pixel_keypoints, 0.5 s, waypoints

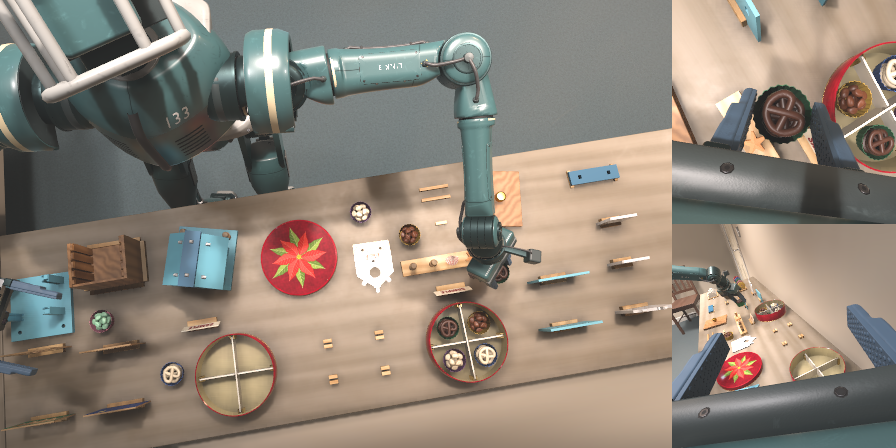R -473 173 794, 97 23 4, -22 95 -21, 110. L 352 104 1072, 42 44 80, -54 82 -16, 50. Base. Camera 1182, 0 -20 -98

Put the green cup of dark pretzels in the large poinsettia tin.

L562603469572650472589611471 B500500500
